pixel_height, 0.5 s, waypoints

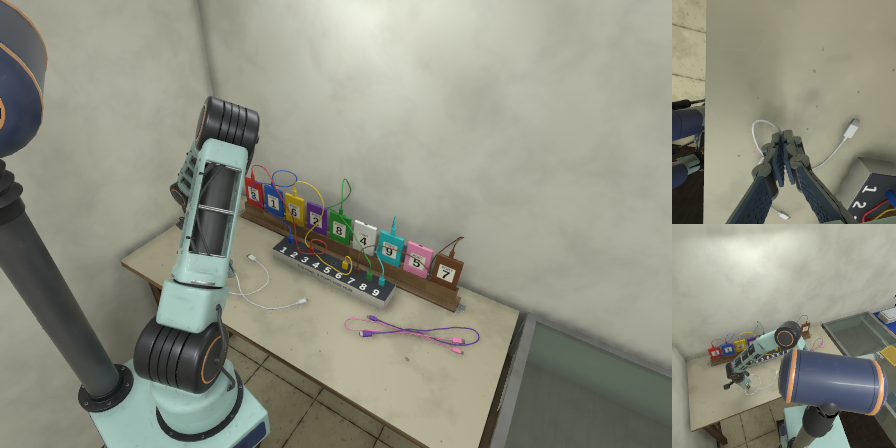R -282 813 795, 20 98 0, 6 -1 100, 2. Base. Camera 865, 2 62 78, 100 -3 0

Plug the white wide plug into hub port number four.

R222248134500500500498 B500500500
